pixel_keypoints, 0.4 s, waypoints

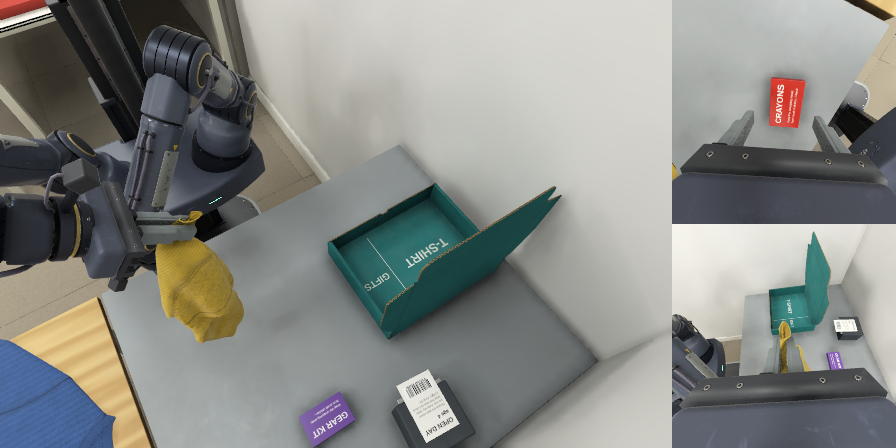R -203 5 563, 66 0 75, 50 75 -44, 7. L -366 129 969, 0 51 86, -74 -58 34, 85. Base. Camera 985, 0 -51 -86

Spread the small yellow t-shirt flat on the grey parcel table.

R248505500344495498350514501 L321548500 B500500500
